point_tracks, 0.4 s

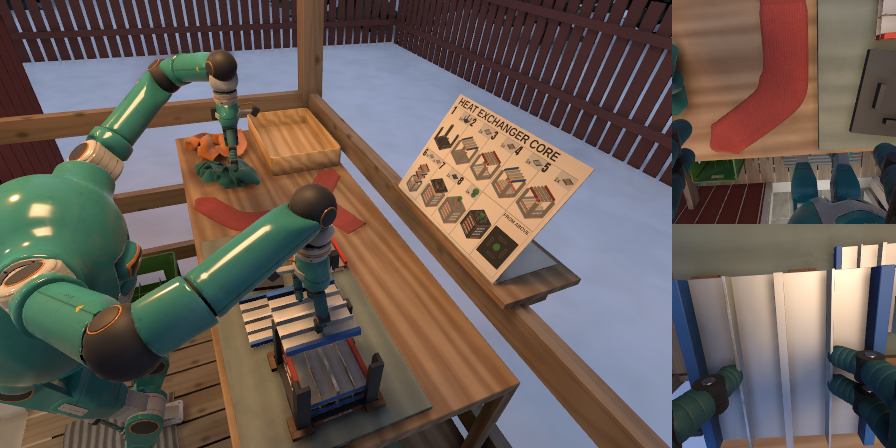R -45 160 730, -5 79 62, -36 -59 72, 61, tips 0 -39 145, 12 40 147, -12 40 147. L -286 -197 1089, -4 79 61, 26 60 -75, 126, tips 0 75 145, 12 -74 147, -12 -74 147. Camera 770, 4 -79 -61
0: (311.5, 262.0, 0.656)
1: (318.2, 325.6, 0.700)
2: (304.3, 293.0, 0.759)
3: (0.000, -0.039, 0.145)
4: (0.012, 0.040, 0.147)
5: (-0.012, 0.040, 0.147)
10: (226.7, 110.5, 1.016)
11: (233.9, 165.0, 1.034)
12: (230.5, 140.5, 1.144)
13: (0.000, 0.075, 0.145)
14: (0.012, -0.074, 0.147)
15: (-0.012, -0.074, 0.147)

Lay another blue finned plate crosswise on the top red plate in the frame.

0: (326.1, 282.3, 0.638)
1: (330.7, 343.0, 0.687)
2: (318.1, 314.5, 0.736)
3: (0.000, -0.003, 0.134)
4: (0.012, 0.010, 0.140)
5: (-0.012, 0.010, 0.140)
10: (226.7, 110.6, 1.016)
11: (233.9, 165.0, 1.034)
12: (230.5, 140.5, 1.144)
